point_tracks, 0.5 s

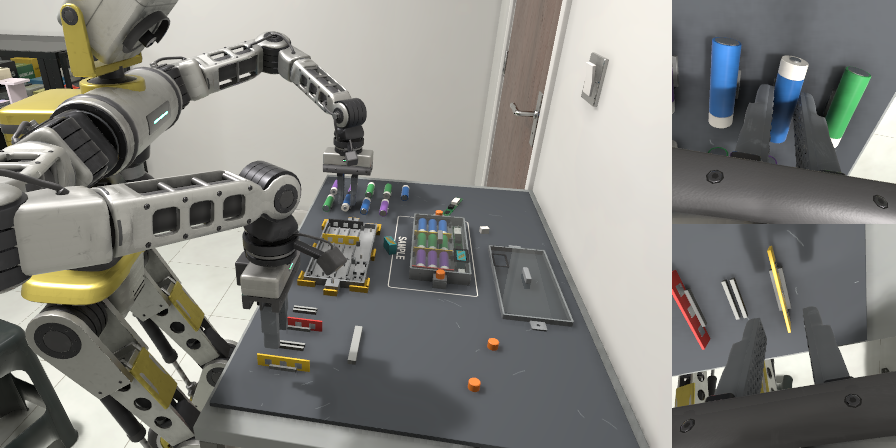R -83 146 679, -1 89 45, -17 45 -88, 30. L 27 -60 1187, -1 89 45, -98 -9 15, 17. Base. Camera 516, 1 -89 -45
0: (271.0, 253.9, 0.625)
1: (279.9, 317.9, 0.701)
2: (269.9, 340.9, 0.658)
10: (347.5, 150.5, 1.133)
11: (338.7, 197.6, 1.190)
12: (353.9, 198.9, 1.185)
base: (0.000, 0.000, 0.000)

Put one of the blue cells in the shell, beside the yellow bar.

0: (270.9, 253.9, 0.625)
1: (279.8, 317.9, 0.701)
2: (269.8, 340.8, 0.657)
10: (344.9, 138.6, 1.054)
11: (335.1, 187.7, 1.119)
12: (349.0, 189.4, 1.115)
